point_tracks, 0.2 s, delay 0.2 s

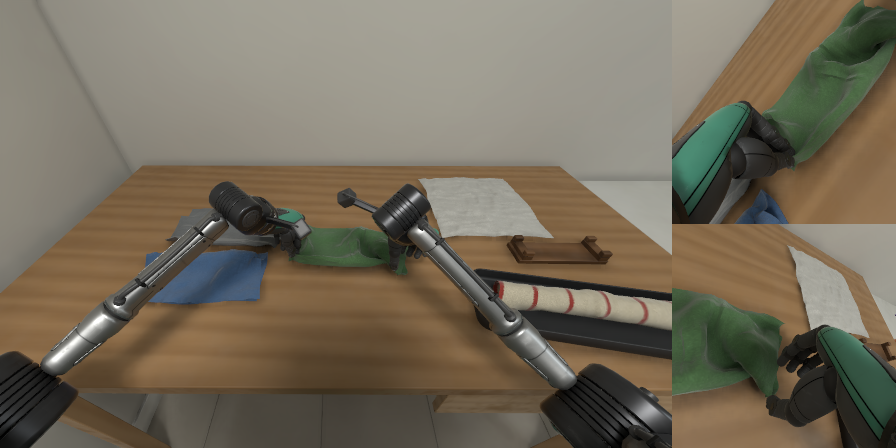R 136 70 575, 0 76 65, 56 -54 63, 38, tips 14 20 124, 21 73 125, 4 73 125, -13 73 122, -28 75 109. L -95 60 605, 0 75 66, -41 61 -69, 0, tips 13 -42 125, 19 -52 126, 4 -49 126, -13 -47 122, -28 -49 109. Base. Head 0 35. Camera 1337, 0 -76 -65
0: (409.2, 211.6, 0.497)
1: (393.4, 264.9, 0.556)
2: (404.7, 248.0, 0.593)
3: (0.014, 0.020, 0.124)
4: (0.021, 0.073, 0.125)
5: (0.004, 0.073, 0.125)
6: (-0.013, 0.073, 0.122)
7: (-0.028, 0.075, 0.109)
10: (286.1, 207.3, 0.525)
11: (290.3, 252.7, 0.598)
12: (294.9, 246.7, 0.611)
13: (0.013, -0.042, 0.125)
14: (0.019, -0.052, 0.126)
15: (0.004, -0.049, 0.126)
16: (-0.013, -0.047, 0.122)
17: (-0.028, -0.049, 0.109)
base: (0.000, 0.000, 0.000)
head: (0.000, 0.618)

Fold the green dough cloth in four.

0: (406.3, 214.1, 0.505)
1: (390.5, 266.6, 0.563)
2: (401.9, 250.1, 0.600)
6: (-0.013, 0.073, 0.121)
10: (286.1, 207.3, 0.525)
11: (290.3, 252.7, 0.598)
12: (294.9, 246.6, 0.611)
13: (0.018, -0.071, 0.114)
14: (0.019, -0.035, 0.119)
15: (0.005, -0.041, 0.122)
17: (-0.027, -0.049, 0.109)
head: (0.002, 0.618)
